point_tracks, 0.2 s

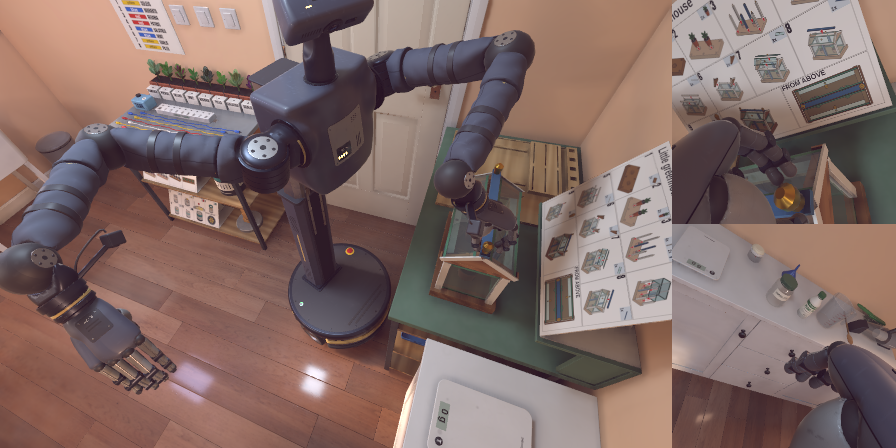R -332 222 566, 8 61 79, 77 47 -44, 96, tips 15 -12 123, 21 106 124, 4 106 125, -13 107 122, -28 104 102. L 348 51 723, 11 66 74, -99 6 10, 32, tips 15 -23 124, 24 -70 125, 7 -71 126, -10 -40 66, -22 -39 60. Base. Camera 913, -8 -61 -79
0: (105.4, 322.8, 0.471)
1: (133.1, 327.4, 0.591)
2: (166.3, 369.1, 0.540)
3: (0.015, -0.012, 0.123)
4: (0.021, 0.106, 0.124)
5: (0.004, 0.106, 0.125)
6: (-0.013, 0.107, 0.122)
7: (-0.028, 0.104, 0.102)
10: (502.4, 208.6, 0.634)
11: (475.9, 245.8, 0.725)
12: (499.7, 244.7, 0.720)
13: (0.015, -0.023, 0.124)
14: (0.024, -0.070, 0.125)
15: (0.007, -0.071, 0.126)
16: (-0.010, -0.040, 0.066)
17: (-0.022, -0.039, 0.060)
base: (0.000, 0.000, 0.000)

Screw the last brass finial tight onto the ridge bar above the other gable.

0: (105.6, 322.6, 0.471)
1: (133.3, 327.2, 0.591)
2: (166.5, 368.9, 0.540)
10: (501.3, 209.9, 0.632)
11: (480.5, 248.8, 0.719)
12: (494.7, 241.5, 0.727)
13: (0.015, -0.028, 0.124)
14: (0.024, -0.067, 0.125)
15: (0.007, -0.065, 0.125)
17: (-0.021, -0.039, 0.059)
